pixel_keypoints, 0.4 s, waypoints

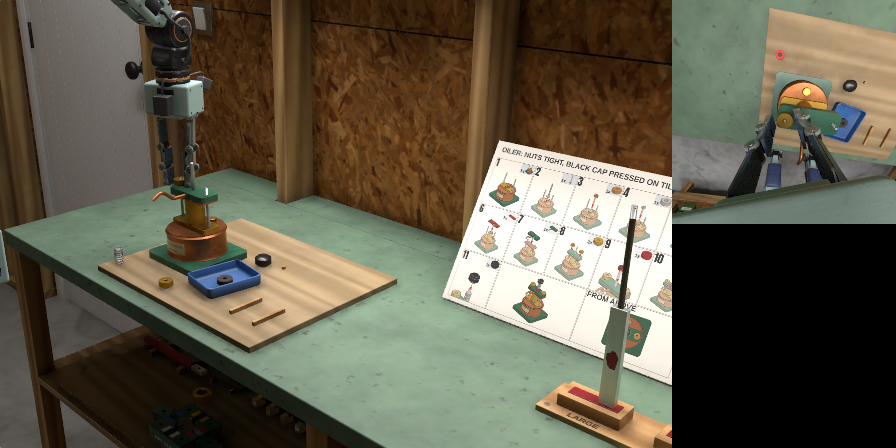R -306 -96 1578, -1 93 36, 94 13 -32, 34. Base. Camera 650, 0 -93 -36

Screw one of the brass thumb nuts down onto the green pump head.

R340323496331412497357416496 B500500500
